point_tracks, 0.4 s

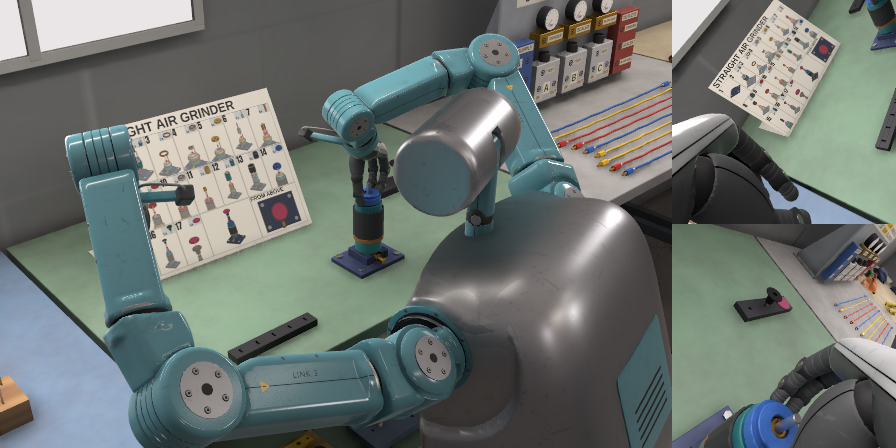R 60 -58 1598, 0 88 48, 51 -41 76, 40, tips 15 19 124, 24 74 125, 6 75 125. L -257 52 1102, 1 88 47, 19 47 -86, 3, tips 15 -34 124, 16 -60 126, 6 -44 74. Base. Camera 861, -1 -88 -48
0: (368.1, 133.6, 1.541)
1: (359.3, 198.8, 1.576)
2: (374.4, 186.5, 1.621)
3: (0.015, 0.019, 0.124)
4: (0.024, 0.074, 0.125)
5: (0.006, 0.075, 0.125)
10: (126.5, 179.4, 1.045)
11: (137.8, 267.2, 1.092)
12: (138.0, 258.3, 1.112)
13: (0.015, -0.034, 0.124)
14: (0.016, -0.060, 0.126)
15: (0.006, -0.044, 0.074)
base: (0.000, 0.000, 0.000)

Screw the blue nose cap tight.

0: (367.4, 133.8, 1.541)
1: (356.5, 195.0, 1.591)
2: (377.6, 190.3, 1.606)
3: (0.019, 0.043, 0.118)
4: (0.022, 0.063, 0.123)
5: (0.006, 0.063, 0.122)
10: (126.4, 179.0, 1.045)
11: (137.7, 266.8, 1.092)
12: (137.9, 257.8, 1.112)
